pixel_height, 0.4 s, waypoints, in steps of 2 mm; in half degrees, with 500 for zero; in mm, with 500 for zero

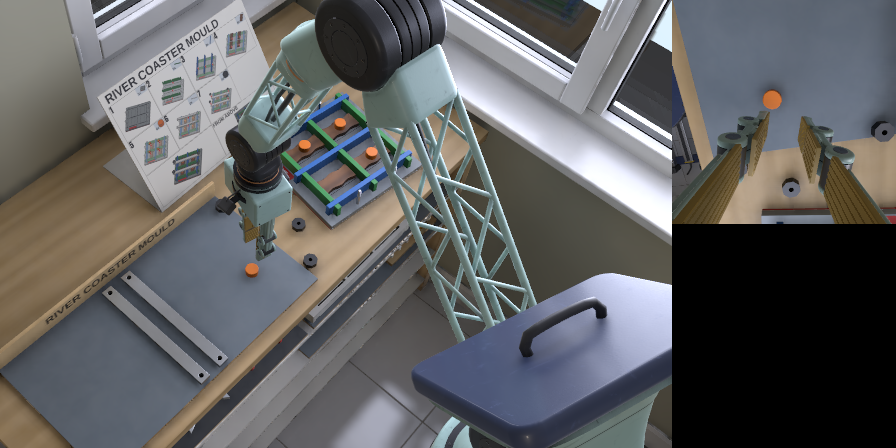R -38 1403 887, 0 100 2, -55 -2 83, 39. Camera 2289, 8 83 56, 100 -9 0

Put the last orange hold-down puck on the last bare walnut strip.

R251256435498499499500
